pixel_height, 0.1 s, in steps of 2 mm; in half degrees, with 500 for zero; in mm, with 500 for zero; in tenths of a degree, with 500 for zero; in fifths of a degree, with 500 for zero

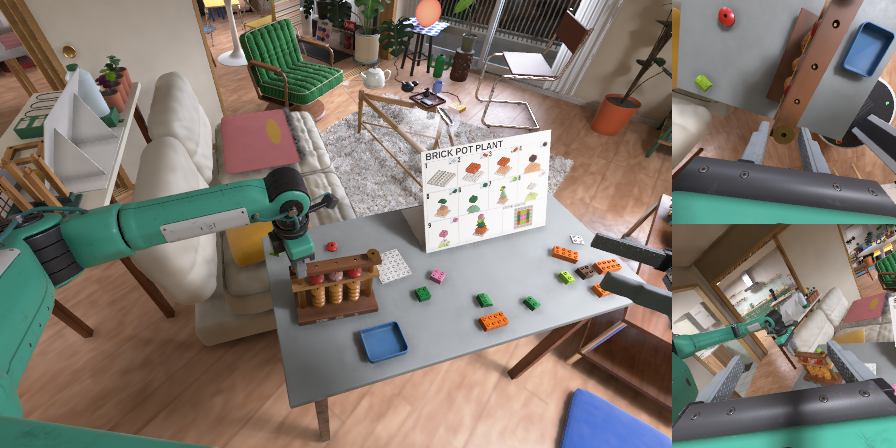R 337 329 242, -84 7 53, 52 36 78, 110. L -85 587 422, 0 100 0, 43 1 -90, 39. Base. Head 7 47. Camera 1551, 0 73 68, 100 0 0

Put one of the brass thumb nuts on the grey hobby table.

R609260611500500500500 L296264482499553500500 B500500500 E499500
